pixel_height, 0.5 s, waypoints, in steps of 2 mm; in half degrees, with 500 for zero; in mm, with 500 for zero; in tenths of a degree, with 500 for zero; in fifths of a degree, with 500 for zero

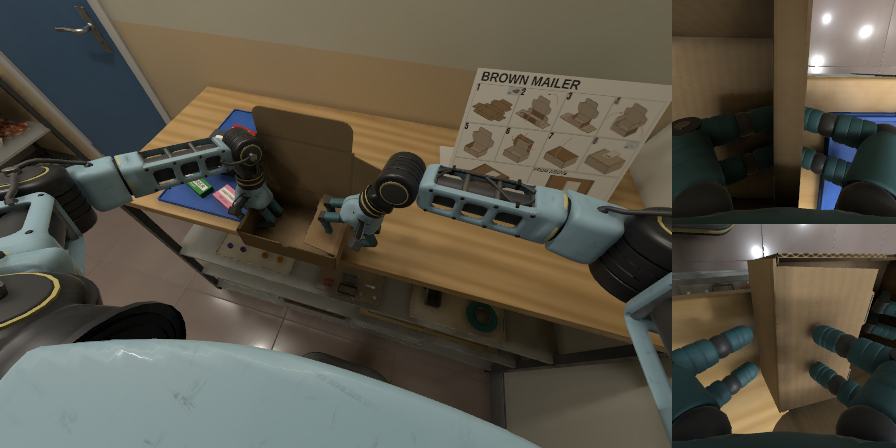R 11 499 302, -41 91 12, -86 -42 27, 45, tips 19 -31 115, 19 30 115, -19 30 114, -19 -32 116. L -203 569 368, -6 98 -20, -96 0 29, 5, tips 19 12 107, 19 -9 107, -19 -10 106, -19 11 107. Base. Head 17 57. Camera 1427, 0 84 54, 100 0 0

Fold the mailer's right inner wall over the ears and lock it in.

R339238439488501459483t500507496i500493496m500492496r500509494 L260225423493500502495t500497498i500505496m500506496r500493496 B500500500 E500500
